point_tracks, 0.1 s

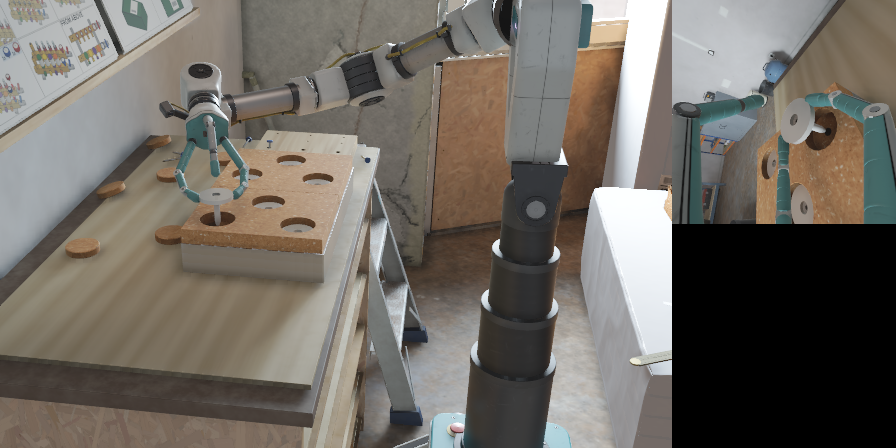R -203 -63 1395, 20 70 -69, -8 71 70, 57, tips 0 -34 199, 31 18 200, -31 17 200. Base. Camera 690, 1 -90 -43
0: (208.1, 141.1, 1.477)
1: (214.3, 168.8, 1.368)
2: (215.1, 202.5, 1.421)
3: (0.000, -0.034, 0.199)
4: (0.031, 0.018, 0.200)
5: (-0.031, 0.017, 0.200)
base: (0.000, 0.000, 0.000)

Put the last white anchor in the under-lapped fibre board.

0: (208.7, 154.9, 1.487)
1: (215.0, 186.7, 1.383)
2: (215.7, 213.4, 1.427)
3: (0.000, -0.040, 0.199)
4: (0.017, 0.017, 0.196)
5: (-0.017, 0.018, 0.196)
